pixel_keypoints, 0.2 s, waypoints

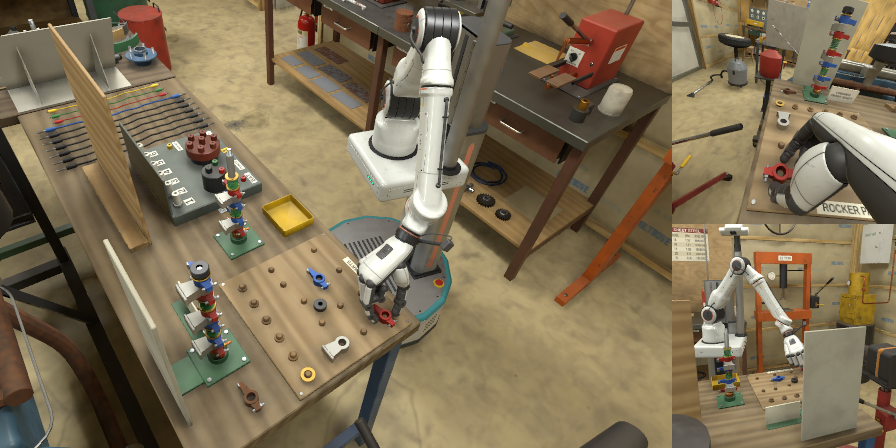R 124 227 1148, 8 91 41, -92 22 -32, 22, tips 21 36 176, 21 96 178, 9 62 105, -14 57 94, -30 55 84. Base. Camera 983, 8 -70 -71

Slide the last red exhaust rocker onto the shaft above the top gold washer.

R546570500554629499541634501t500504500i500494500m500500500r499500500l501500500 B500500500
